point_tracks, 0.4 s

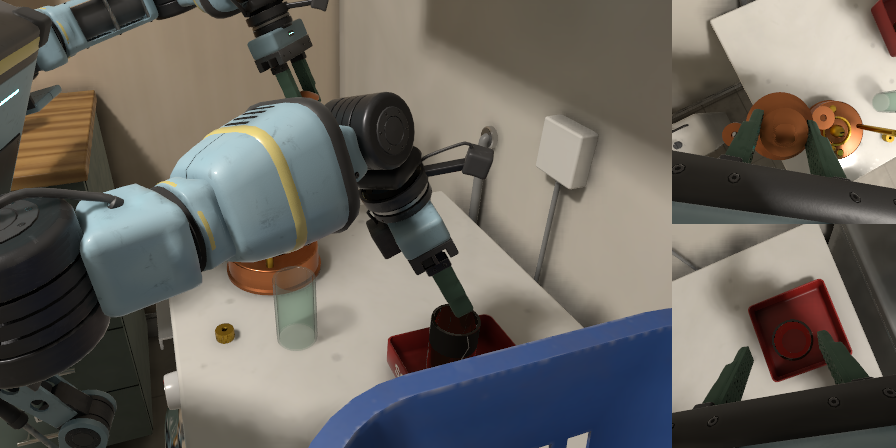R 125 64 626, 47 71 52, 16 51 -85, 72. L -48 -197 907, 39 85 35, -35 49 -80, 45. Base. Camera 537, -1 -85 -52
0: (402.3, 201.4, 0.564)
1: (433.7, 257.2, 0.665)
2: (460.9, 306.2, 0.587)
10: (273.7, 29.3, 0.865)
11: (297.2, 107.9, 0.881)
12: (313.1, 95.2, 0.933)
base: (0.000, 0.000, 0.000)

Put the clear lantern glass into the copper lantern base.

0: (328.1, 191.5, 0.590)
1: (363.0, 245.8, 0.695)
2: (387.0, 290.2, 0.618)
10: (273.2, 28.8, 0.864)
11: (297.9, 106.5, 0.884)
12: (311.6, 95.6, 0.928)
